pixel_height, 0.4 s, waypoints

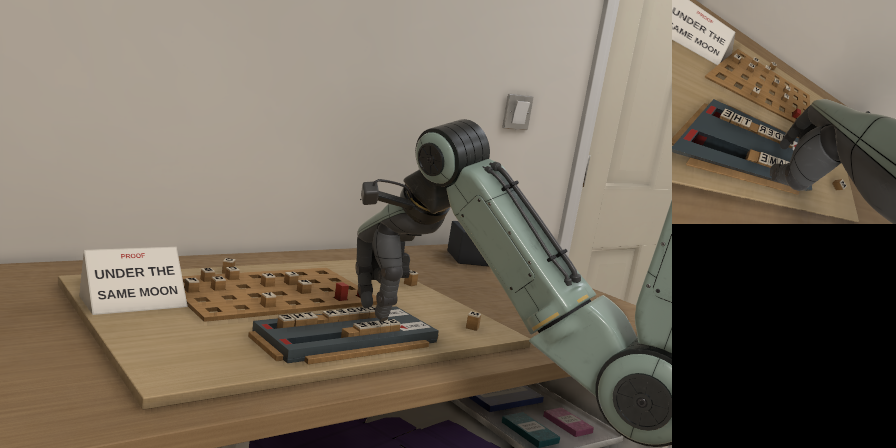R 95 321 964, 1 100 -3, -33 3 94, 17, tips 19 31 148, 21 81 150, 8 52 86, -13 50 76. Camera 398, 3 22 98, 99 -12 0

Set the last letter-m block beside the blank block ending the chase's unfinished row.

R436294078502552500499t500501500i500500500m499500504r500499503
